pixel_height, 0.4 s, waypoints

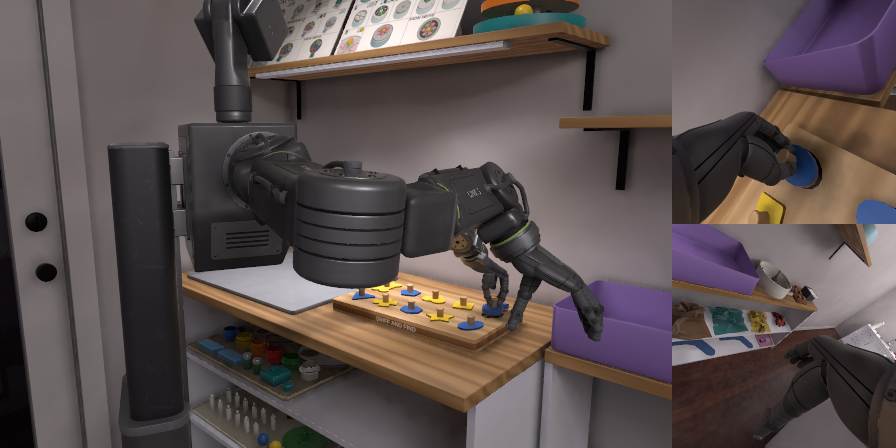R 286 262 671, 0 100 1, 98 0 -20, 81, tips 13 -10 103, 18 89 104, 3 90 105, -11 90 102, -24 88 86. L 379 413 1221, 0 100 0, -92 0 -40, 9, tips 12 -29 104, 19 -50 105, 5 -52 105, -9 -36 47, -18 -35 43. Base. Camera 480, 0 18 98, 100 1 0

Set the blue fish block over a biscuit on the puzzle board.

R550325218 L492300066500500500491t501491497i499507498m500504498r500501500l500500500 B500500500
